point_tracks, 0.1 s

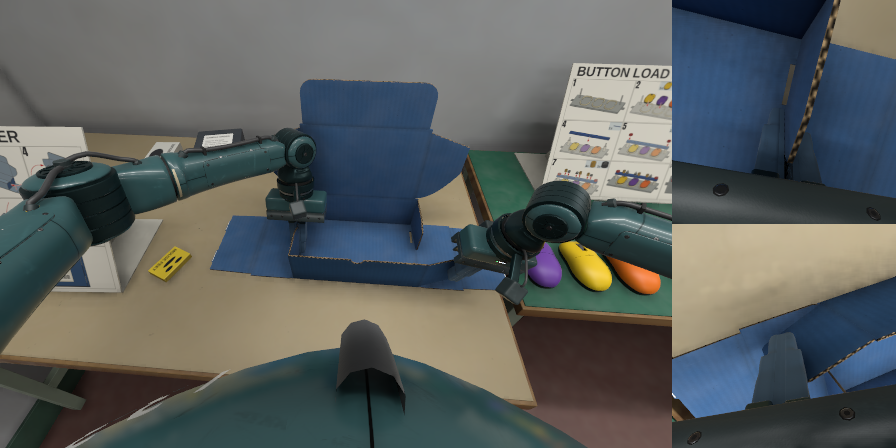R 218 90 540, -27 51 82, -96 -22 -17, 0. L -78 45 629, -2 85 53, -100 -6 6, 3. Base. Head 5 48. Camera 514, 0 -67 -74
0: (503.1, 242.9, 0.442)
1: (459.8, 273.8, 0.542)
2: (450.0, 271.6, 0.538)
10: (295.6, 193.2, 0.566)
11: (293.0, 243.9, 0.630)
12: (303.7, 244.6, 0.629)
base: (0.000, 0.000, 0.000)
head: (0.080, 0.840)

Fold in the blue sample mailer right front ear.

0: (483.7, 221.1, 0.470)
1: (446.2, 257.7, 0.566)
2: (436.7, 255.5, 0.562)
10: (296.6, 199.8, 0.580)
11: (293.5, 249.4, 0.642)
12: (304.5, 250.1, 0.641)
head: (0.078, 0.839)
